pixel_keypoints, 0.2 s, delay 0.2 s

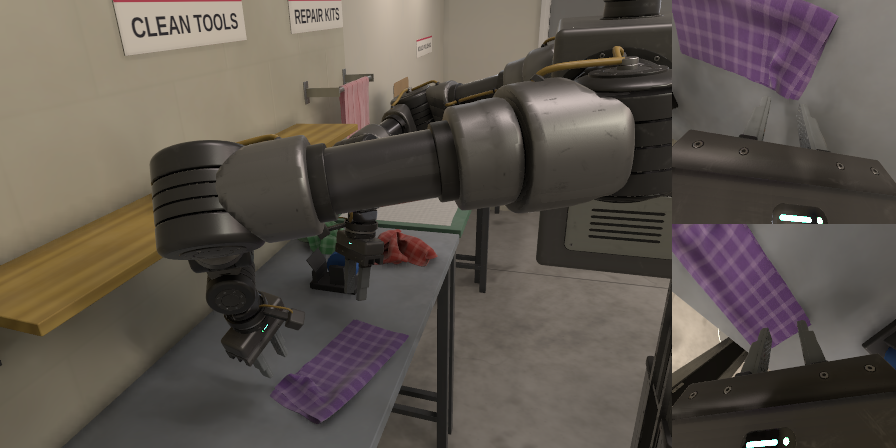R 41 141 1052, -7 97 22, -53 -22 82, 35. L -110 240 877, 22 74 64, -50 65 -58, 35. Base. Camera 637, -8 -92 -38

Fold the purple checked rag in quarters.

R523516500526605500511592500 L415640499428721499446684499 B500500500
